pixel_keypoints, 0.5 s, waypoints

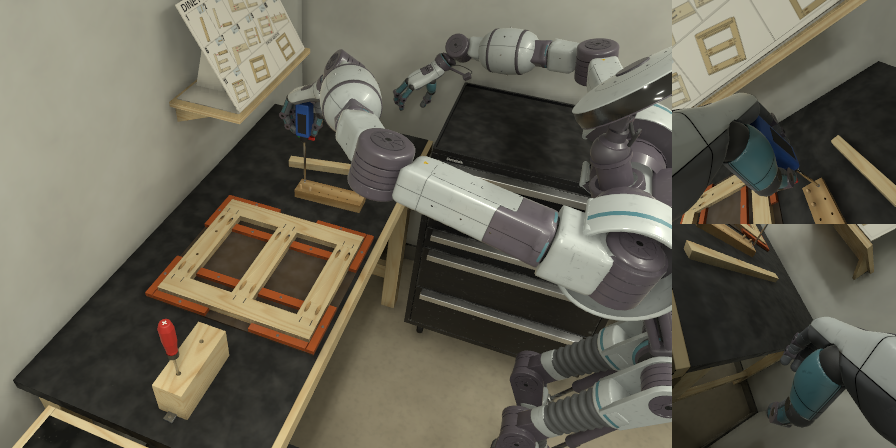R 273 -429 2107, -18 59 79, -95 11 -30, 65, tips 21 15 153, 30 100 155, 6 100 155. L -89 -279 1704, -6 72 69, 93 30 -24, 35, tips 20 -30 153, 29 -86 155, 7 -85 153. Base. Camera 1154, 3 -75 -66

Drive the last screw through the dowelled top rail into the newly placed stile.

R585280501585319501564321501t500500500m500501500 L469285488475344489462339487t503462487i500523493m500515494 B500500500
